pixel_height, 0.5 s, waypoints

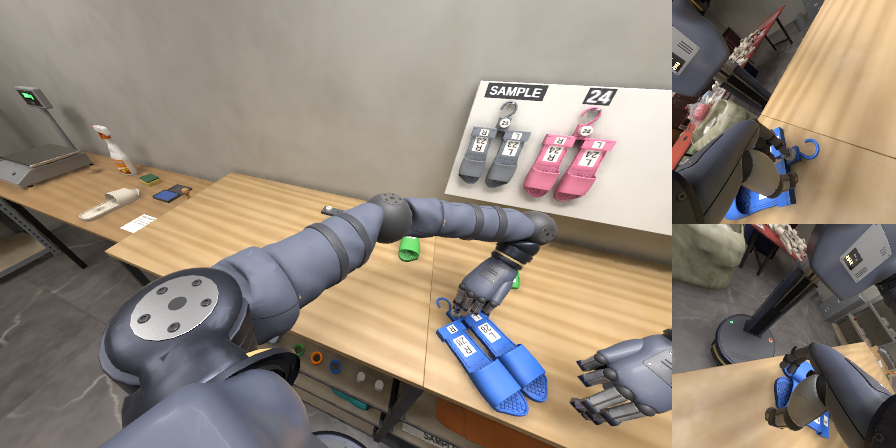R 438 461 101, -4 99 10, -92 0 -38, 61, tips 15 8 124, 23 85 125, 6 85 125, -10 40 66, -21 39 60. L 311 498 293, 3 100 -4, 84 0 55, 16, tips 15 -25 125, 15 -69 126, 7 -42 73, -10 -40 66, -22 -40 58. Base. Head 48 40. Camera 538, 0 64 77, 100 0 0

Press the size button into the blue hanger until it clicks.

R598396077500500500501t500500500i500500500m500500500r500500500l500500500 L461306025501500501501t500500500i500501500m500500500r500500500l501500501 B500500500 E499500
